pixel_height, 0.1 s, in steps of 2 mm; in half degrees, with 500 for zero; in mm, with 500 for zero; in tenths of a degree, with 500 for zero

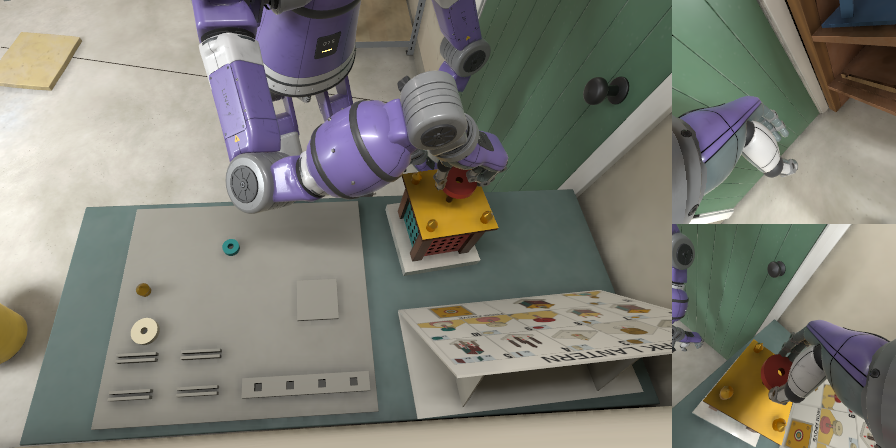R 222 533 367, 1 100 0, 97 -1 23, 51, tips 15 13 125, 24 78 126, 6 79 125, -10 43 56. L 321 1101 722, -8 100 2, -97 -8 24, 40, tips 15 -19 124, 21 -74 125, 4 -74 125, -12 -75 122. Base. Camera 1572, 2 89 46, 100 -2 0

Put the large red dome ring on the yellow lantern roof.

R459179519500500500485t501512499i499494499m500494499r500500500 L421187236500500500501t500500500m500500500r500500500 B500500500
